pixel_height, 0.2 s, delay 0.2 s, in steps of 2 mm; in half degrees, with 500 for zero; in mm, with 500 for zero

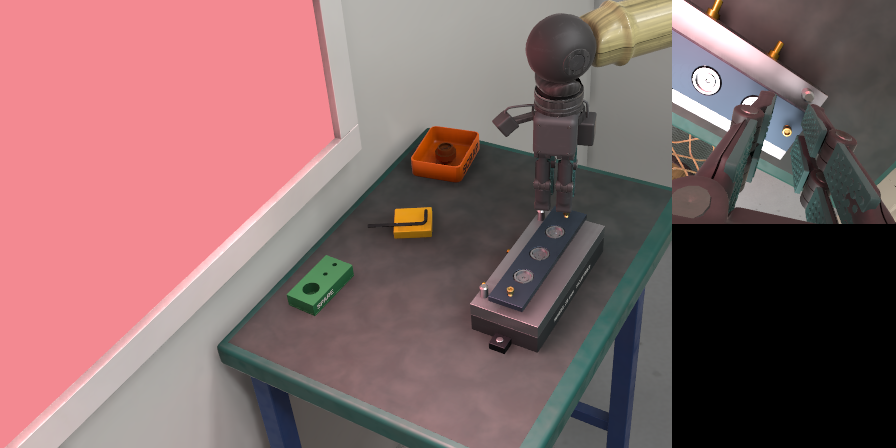R 204 827 1053, -1 100 1, 31 0 95, 26. Camera 1746, -8 62 78, 99 13 0

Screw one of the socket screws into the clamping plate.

R555188459499483499500
